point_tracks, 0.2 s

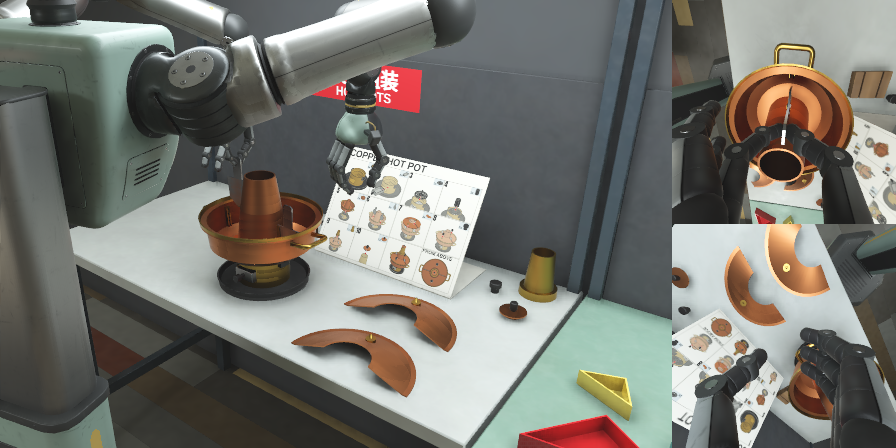R 46 -87 1250, -1 91 41, -93 14 -34, 38, tips 0 -29 145, 23 27 146, 0 27 146, -23 27 147. L -239 -156 1470, -7 94 32, 62 -21 75, 0, tips 0 9 144, 23 -77 145, 0 -6 146, -23 -78 145. Base. Camera 748, 1 -92 -40
0: (358.9, 123.0, 1.200)
1: (370.2, 178.9, 1.259)
2: (344.3, 182.2, 1.240)
3: (0.000, -0.029, 0.145)
4: (0.023, 0.027, 0.146)
5: (0.000, 0.027, 0.146)
6: (-0.023, 0.027, 0.147)
10: (236.4, 108.0, 1.432)
11: (238.8, 157.7, 1.478)
12: (232.5, 158.8, 1.463)
13: (0.000, 0.009, 0.144)
14: (0.023, -0.077, 0.145)
15: (0.000, -0.006, 0.146)
16: (-0.023, -0.078, 0.145)
base: (0.000, 0.000, 0.000)

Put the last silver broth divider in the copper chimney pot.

0: (358.9, 123.0, 1.200)
1: (370.2, 178.9, 1.259)
2: (344.4, 182.2, 1.240)
4: (0.023, 0.026, 0.146)
5: (0.000, 0.026, 0.146)
10: (235.3, 110.8, 1.436)
11: (237.2, 160.2, 1.482)
12: (230.9, 161.3, 1.467)
13: (0.000, -0.005, 0.137)
15: (0.000, 0.016, 0.135)
